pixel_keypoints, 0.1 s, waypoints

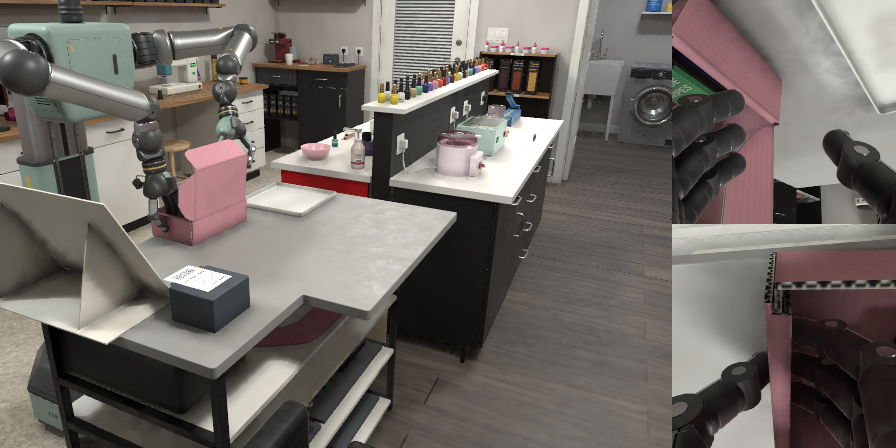R -450 3 1496, 14 95 29, 44 -32 84, 4, tips 0 -13 144, 23 10 146, 0 8 146, -23 7 145. L -300 -180 1686, 19 97 -13, 91 -12 39, 49, tips 0 34 145, 23 -33 147, 0 -32 147, -23 -32 147. Base. Camera 588, 1 -93 -36

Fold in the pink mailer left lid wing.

R323439501330504504334502499t500520491i500488495m500489496r500492497 L386358485404414497386418494t500493500i500505500m500505500r500506500 B500500500
